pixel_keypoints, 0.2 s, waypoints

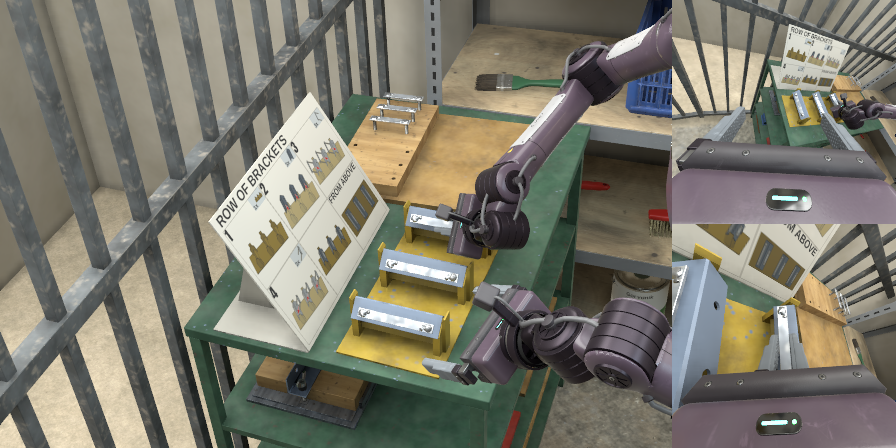R 202 -1 1829, -40 -5 91, 22 -97 4, 15. L 158 136 1251, -49 1 87, 59 -73 34, 110. Base. Camera 1238, -9 -78 -62

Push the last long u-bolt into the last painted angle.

R640504506603518505609480506 L681668500648599500593714500 B500500500
